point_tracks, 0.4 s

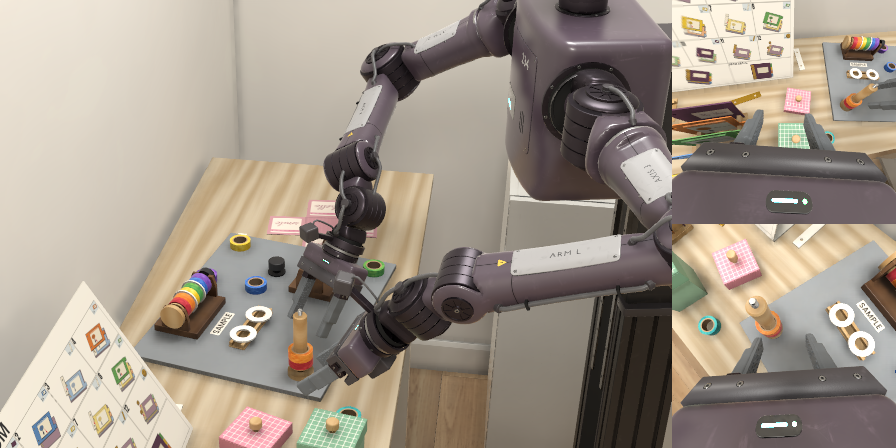R -45 162 1873, -41 91 11, -68 -38 63, 61. L -26 205 1556, -66 47 59, 38 -46 80, 58. Base. Camera 1171, 1 -86 -50
0: (337.6, 255.3, 1.861)
1: (324.6, 330.9, 1.848)
2: (292.3, 309.7, 1.899)
10: (375.1, 335.0, 1.486)
11: (327.5, 355.2, 1.587)
12: (305.1, 387.0, 1.525)
base: (0.000, 0.000, 0.000)

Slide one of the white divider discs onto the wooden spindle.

0: (292.5, 246.9, 1.906)
1: (284.3, 321.1, 1.892)
2: (250.2, 302.9, 1.938)
10: (374.7, 335.0, 1.486)
11: (327.1, 355.4, 1.587)
12: (304.8, 387.1, 1.525)
